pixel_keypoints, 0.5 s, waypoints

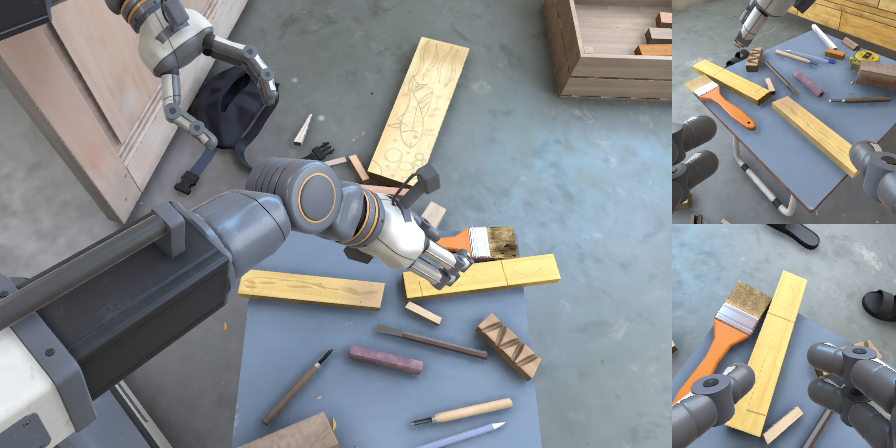R 127 29 671, 68 23 70, 43 65 -63, 30, tips 0 -26 144, 12 21 145, -12 21 145. L -123 -136 698, 64 76 9, -72 64 -26, 78, tips 0 48 146, 12 -47 147, -12 -47 147. Camera 1015, 0 -45 -89

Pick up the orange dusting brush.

R533437632591461600608507591t500496502i500507501m500507501 L376178458374346508452306474t500500500i500500500m500500500
